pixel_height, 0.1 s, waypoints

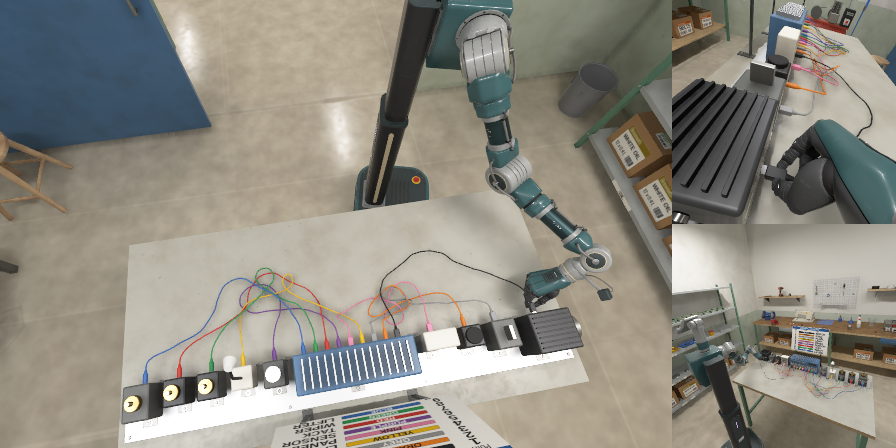R 609 1087 190, 2 92 -40, -100 1 -3, 2, tips 14 35 123, 16 59 126, 6 45 62, -10 43 56, -22 42 51. Base. Camera 1142, 1 92 39, 100 -1 0

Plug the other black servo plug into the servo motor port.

R533307055499514501498t508534482i508463479m500500500r500500500l501499500 B500500500
